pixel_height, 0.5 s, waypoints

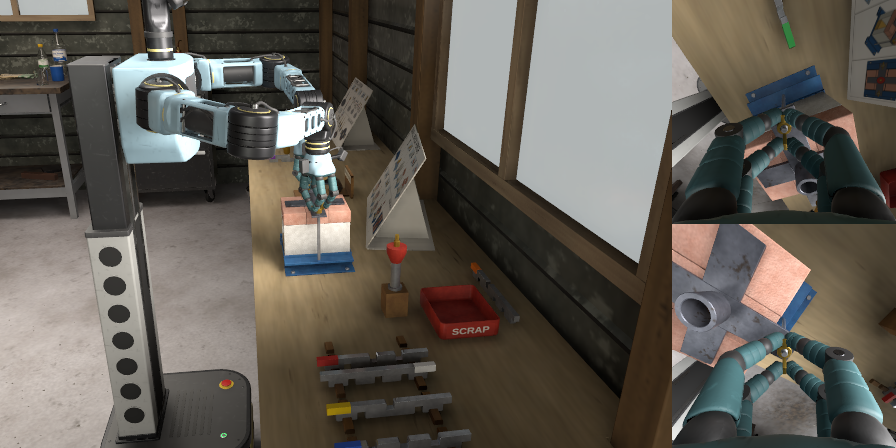R -43 499 1375, 1 100 0, 66 -1 -75, 0, tips 19 -7 130, 19 8 130, -19 8 131, -19 -7 131. L -69 499 1549, 1 100 0, 97 -1 -24, 0, tips 19 6 130, 19 -9 131, -19 -6 130, -19 9 131. Base. Camera 677, 0 37 93, 100 0 0

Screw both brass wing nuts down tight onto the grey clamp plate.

R317201184499581499503t500497500i500503500m500503500r500497500 L310180184500582499503t500503500i500497500m500497500r500503500 B500500500
